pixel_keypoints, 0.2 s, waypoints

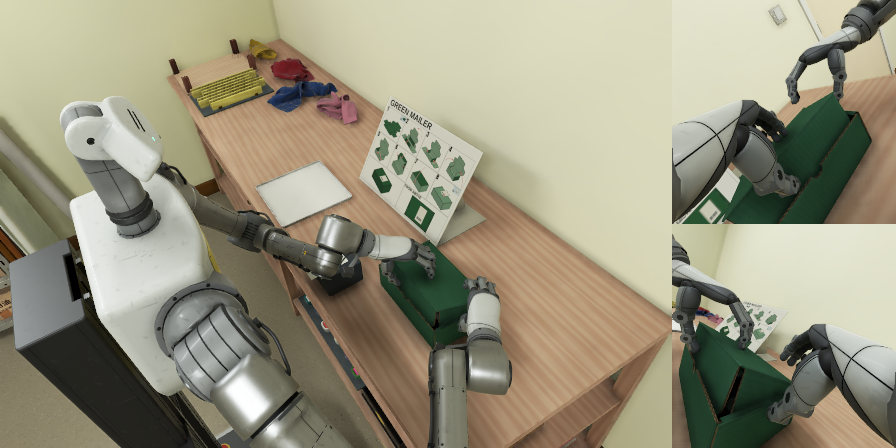R 294 184 1075, 1 11 99, 30 -95 11, 71, tips 11 5 134, 25 92 135, 7 91 135, -11 92 132. L 188 130 1150, 45 66 61, -89 33 30, 65, tips 12 -10 134, 25 -91 135, 7 -90 135, -12 -89 131. Base. Camera 1016, -13 -73 -68

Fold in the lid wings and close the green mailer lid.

R645624463625654465638587468t499492499i500501500m500501500r500501500 L557537501556591501587578508t500499500i501500500m500500500r500498500
